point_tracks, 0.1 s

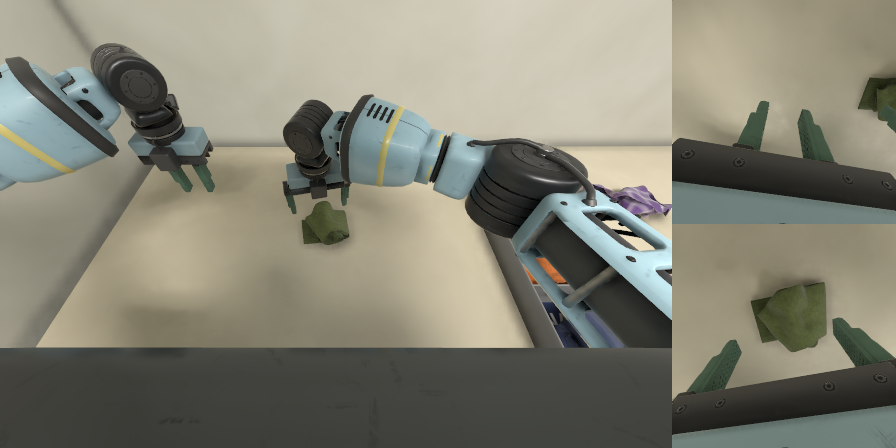R -41 -48 585, 1 52 85, 98 -17 10, 110. L -287 -81 511, 0 58 81, 100 0 1, 36. Base. Head 0 54. Camera 1348, 0 -59 -81
0: (313.8, 166.8, 0.482)
1: (290.7, 207.4, 0.578)
2: (344.6, 198.4, 0.591)
10: (164.9, 133.3, 0.413)
11: (210.7, 184.0, 0.511)
12: (183.6, 184.1, 0.510)
base: (0.000, 0.000, 0.000)
head: (0.000, 0.940)

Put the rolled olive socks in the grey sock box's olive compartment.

0: (317.5, 163.6, 0.481)
1: (292.2, 204.9, 0.575)
2: (346.5, 197.7, 0.589)
10: (164.9, 133.4, 0.413)
11: (210.6, 184.1, 0.511)
12: (183.5, 184.1, 0.510)
